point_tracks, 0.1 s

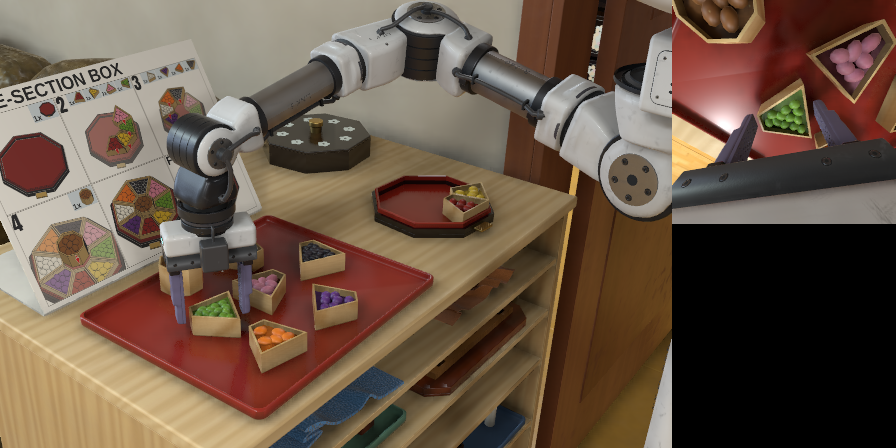R -159 109 1084, -1 89 45, 95 -13 29, 72. Base. Camera 630, 1 -89 -46
0: (206.4, 224.3, 1.030)
1: (175.8, 313.1, 1.071)
2: (246.4, 301.5, 1.097)
base: (0.000, 0.000, 0.000)

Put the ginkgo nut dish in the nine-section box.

0: (206.5, 224.1, 1.029)
1: (183.3, 311.6, 1.073)
2: (239.3, 302.5, 1.094)
